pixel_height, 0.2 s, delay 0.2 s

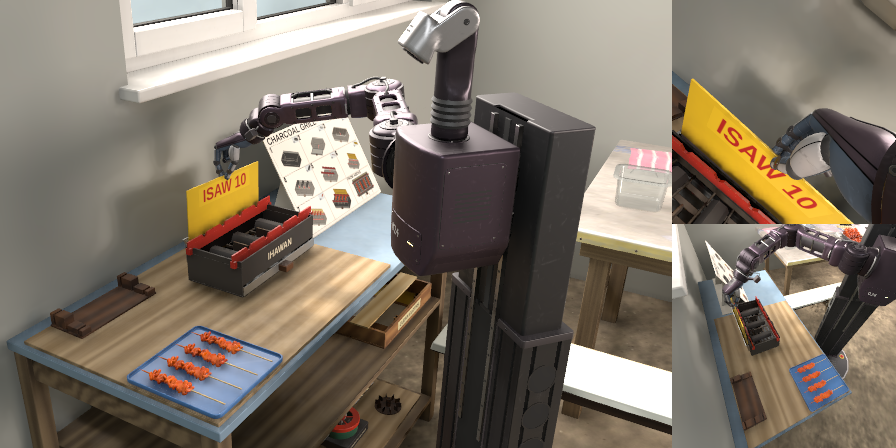R -258 613 1623, -14 99 -8, -92 -10 38, 0, tips 13 33 105, 20 45 105, 6 43 105, -9 36 47, -18 35 43. Base. Camera 844, 1 41 91, 100 -2 0

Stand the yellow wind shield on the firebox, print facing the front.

R225178220t500515494i499494498m498492495r500500500l500500500
